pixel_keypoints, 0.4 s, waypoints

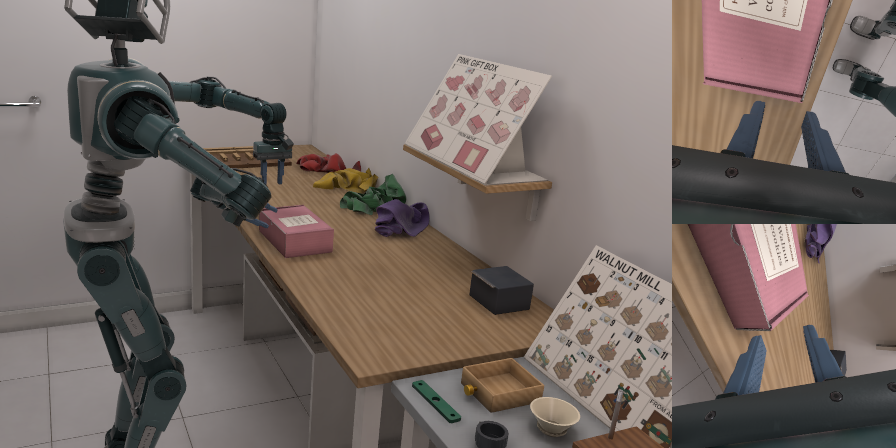R -191 -20 1965, 77 37 52, 49 -86 -11, 40. L -198 -134 2156, -5 94 33, -92 9 -39, 40. Base. Camera 1586, 6 -94 -34

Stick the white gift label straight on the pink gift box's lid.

R398457485429497485440469485 L432365511422423510441421510 B500500500
